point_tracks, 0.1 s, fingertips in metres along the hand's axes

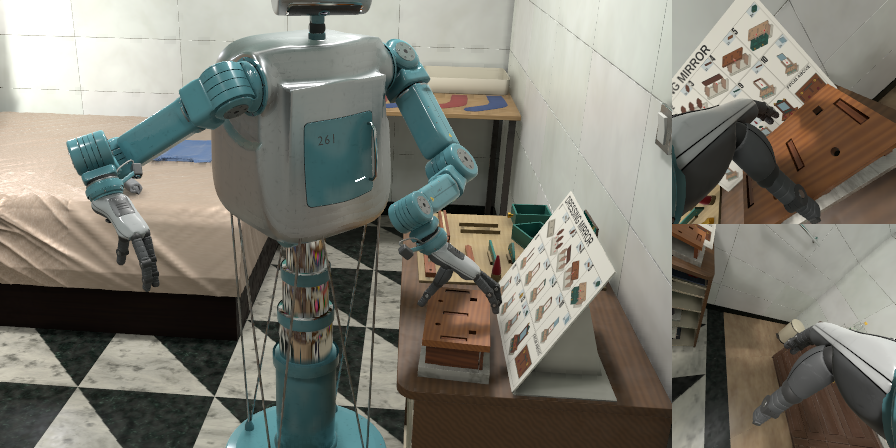R -356 82 1365, -1 92 38, 65 30 -70, 96, tips 15 -12 123, 21 106 124, 4 106 125. L 250 171 1555, 1 94 35, -98 -5 17, 96, tips 15 29 114, 21 -119 116, 4 -119 118. Base. Camera 832, 1 -93 -38
0: (128.9, 206.2, 1.319)
1: (120.3, 258.3, 1.405)
2: (150.7, 280.4, 1.324)
3 thumb: (0.015, -0.012, 0.123)
4 index: (0.021, 0.106, 0.124)
5 middle: (0.004, 0.106, 0.125)
10: (461.1, 252.4, 1.513)
11: (429.5, 305.0, 1.565)
12: (487.3, 309.2, 1.545)
13 thumb: (0.015, 0.029, 0.114)
14 index: (0.021, -0.119, 0.116)
15 middle: (0.004, -0.119, 0.118)
base: (0.000, 0.000, 0.000)

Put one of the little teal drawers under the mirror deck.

0: (129.0, 206.4, 1.319)
1: (120.3, 258.5, 1.405)
2: (150.8, 280.7, 1.324)
10: (461.4, 248.8, 1.510)
11: (429.7, 301.5, 1.562)
12: (487.7, 305.7, 1.542)
13 thumb: (0.015, 0.029, 0.113)
14 index: (0.021, -0.123, 0.114)
15 middle: (0.004, -0.123, 0.115)
